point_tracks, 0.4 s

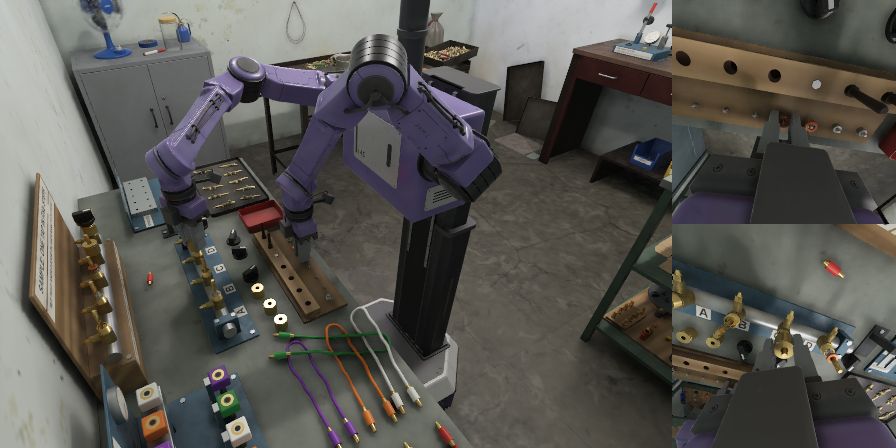R -329 40 934, 1 79 61, -87 -30 40, 27. L -86 76 1026, 1 79 61, -49 -53 69, 16. Base. Camera 1548, -1 -79 -61
0: (180.6, 197.0, 0.861)
1: (200.6, 243.3, 0.925)
2: (185.8, 236.9, 0.944)
10: (298.3, 214.9, 0.952)
11: (298.1, 248.7, 1.038)
12: (304.3, 257.0, 1.013)
base: (0.000, 0.000, 0.000)

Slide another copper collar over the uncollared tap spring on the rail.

0: (182.1, 201.6, 0.868)
1: (197.1, 245.8, 0.937)
2: (191.8, 242.3, 0.947)
10: (298.1, 215.0, 0.952)
11: (299.3, 250.6, 1.033)
12: (302.7, 255.2, 1.019)
